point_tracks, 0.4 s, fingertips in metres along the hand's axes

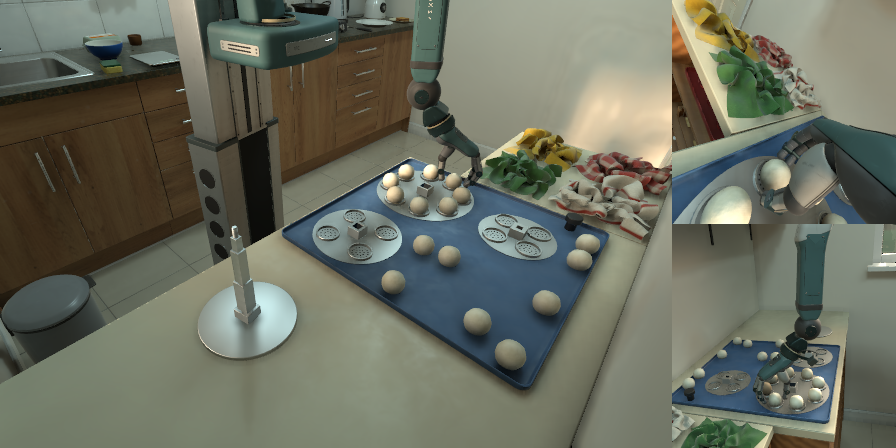R 306 -116 966, -3 81 58, 95 21 -24, 47, tips 15 13 124, 21 75 126, 4 75 126. Base. Camera 494, 3 -81 -59
0: (465.7, 132.9, 0.895)
1: (441.5, 175.2, 0.973)
2: (468.3, 179.8, 0.958)
3 thumb: (0.015, 0.013, 0.124)
4 index: (0.021, 0.075, 0.126)
5 middle: (0.004, 0.075, 0.126)
base: (0.000, 0.000, 0.000)

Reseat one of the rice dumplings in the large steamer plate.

0: (466.3, 130.5, 0.892)
1: (441.5, 173.0, 0.970)
2: (469.5, 177.9, 0.954)
3 thumb: (0.016, 0.015, 0.124)
4 index: (0.021, 0.080, 0.126)
5 middle: (0.004, 0.079, 0.126)
